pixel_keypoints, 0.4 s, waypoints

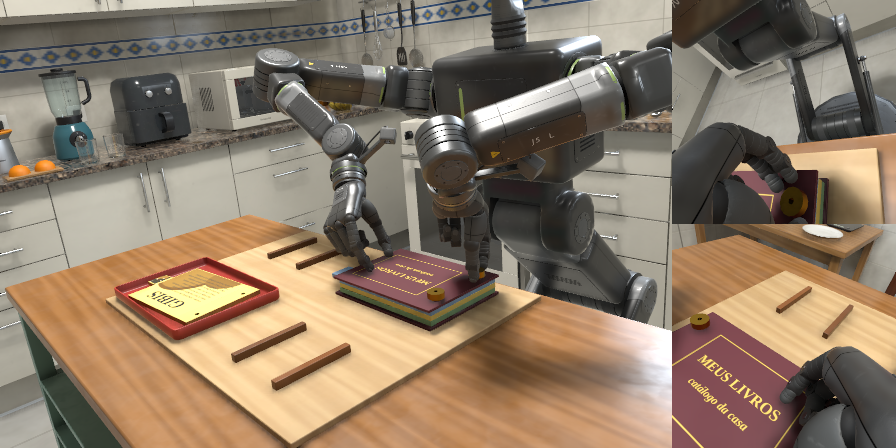R 68 55 977, 49 87 -1, -53 30 -79, 31, tips 17 15 124, 16 79 125, 6 44 72, -10 40 64, -21 39 58. L 208 63 870, 12 95 28, -33 31 -89, 30, tips 15 -24 124, 24 -70 125, 6 -70 125, -10 -41 62, -22 -40 56. Base. Camera 395, -12 -95 -29

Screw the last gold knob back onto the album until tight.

R504458501547544500533558504t498501500i500500500m500500499r500499499l499500499 L633447500650569500625556501t500500500i500499500m500501500r500500504l500500503 B500500500
